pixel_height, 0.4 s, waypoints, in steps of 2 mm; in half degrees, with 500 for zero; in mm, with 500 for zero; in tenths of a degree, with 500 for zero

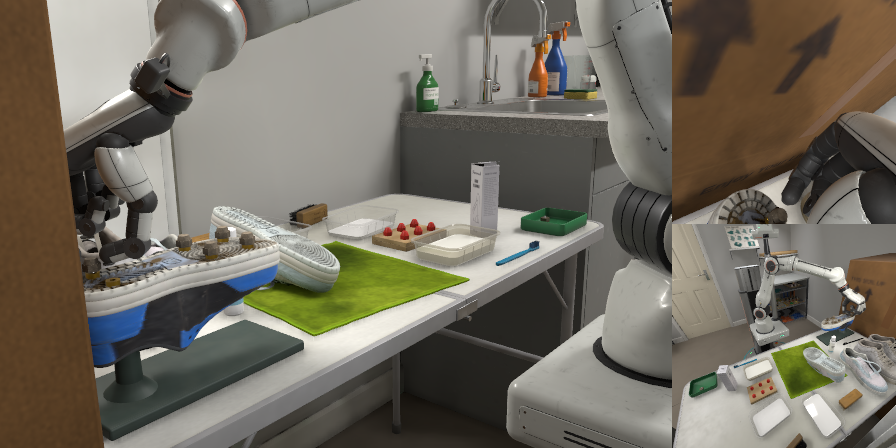R -270 210 682, -3 100 -1, -99 -3 12, 9, tips 24 45 155, 25 89 157, 9 62 105, -14 57 94, -30 56 85. Base. Camera 1072, -1 24 97, 100 3 0

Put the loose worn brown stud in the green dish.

R093267429502539500499t500500500i500499500m500500500r500500500l500500500 B500500500
